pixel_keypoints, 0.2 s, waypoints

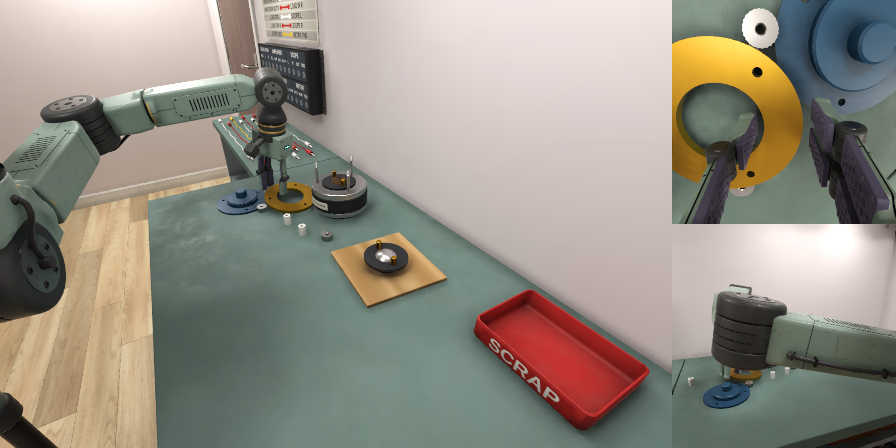R -160 -103 849, -8 77 63, -84 -38 37, 43. Base. Camera 403, -4 -84 -54

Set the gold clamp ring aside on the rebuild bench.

R436378499445444506432436495 B500500501
